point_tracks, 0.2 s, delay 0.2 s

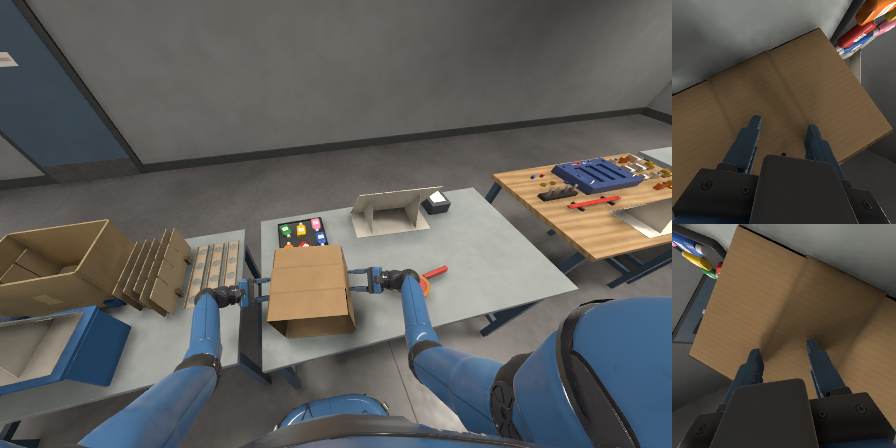R 64 227 907, -91 11 40, 8 99 -9, 56. L -252 252 883, 84 -3 54, -8 -99 9, 56. Base. Head -9 47. Camera 941, 0 -68 -73
0: (380.2, 278.8, 0.859)
1: (350.0, 269.6, 0.911)
2: (351.7, 288.6, 0.904)
10: (238.5, 292.8, 0.819)
11: (270.6, 277.1, 0.886)
12: (271.8, 296.8, 0.880)
base: (0.000, 0.000, 0.000)
head: (-0.160, 0.822)

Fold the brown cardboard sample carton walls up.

0: (380.1, 278.8, 0.859)
1: (350.0, 270.5, 0.911)
2: (351.6, 287.9, 0.905)
10: (238.4, 293.1, 0.820)
11: (270.6, 278.1, 0.887)
12: (271.8, 296.2, 0.881)
